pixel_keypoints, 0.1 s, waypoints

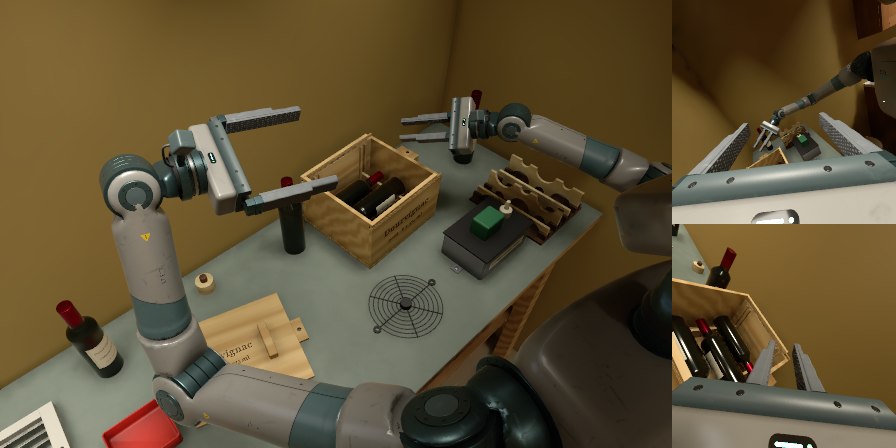R 177 -238 1229, -88 -2 47, 11 -98 16, 32. L -40 -116 737, 88 -26 41, 42 82 -39, 128. Base. Camera 989, -2 -68 -73

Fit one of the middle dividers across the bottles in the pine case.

R632371515584373513590346515 L397410500 B500500500
